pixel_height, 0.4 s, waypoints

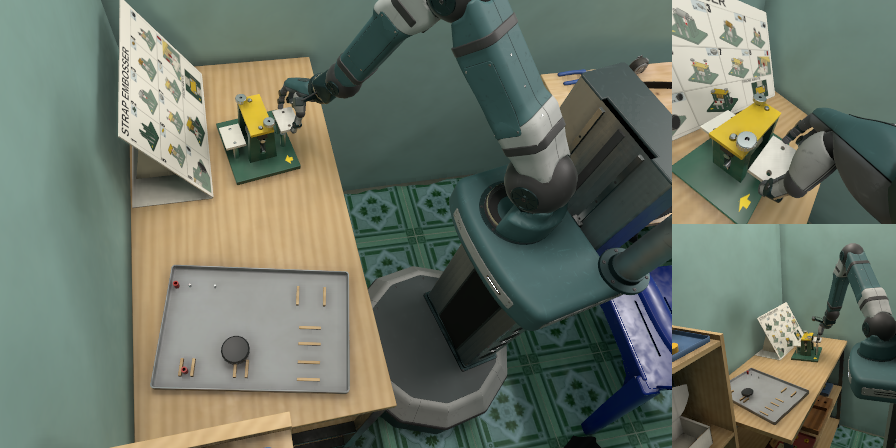R -42 949 831, -27 95 -15, -44 2 90, 43, tips 15 6 124, 15 85 126, 6 45 64. Base. Camera 1083, 7 87 49, 100 -8 0

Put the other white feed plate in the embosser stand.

R280111118500501501485t501507500i500493500m500499500 B500500500
